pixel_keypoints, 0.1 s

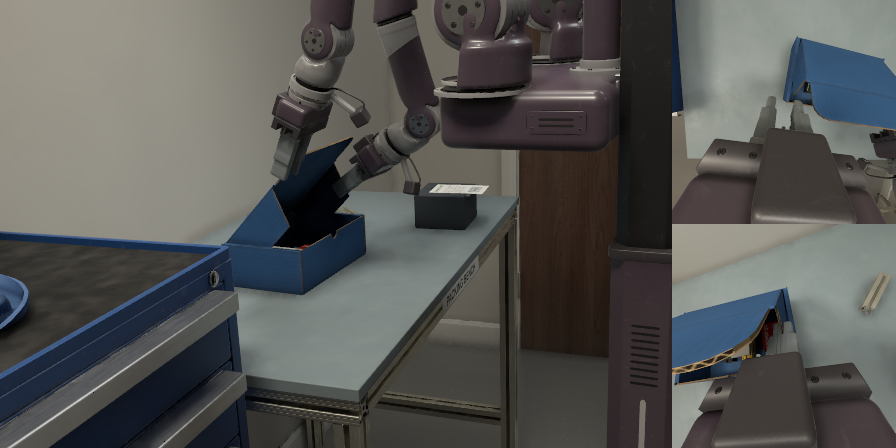R 11 -70 1605, -66 52 53, 50 -23 84, 2. L -81 -91 1345, -30 83 47, 46 -30 83, 24. Base. Camera 1266, -6 -96 -26

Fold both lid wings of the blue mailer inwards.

R548392501503445502508443499 L465301501454399498440408498 B500500500
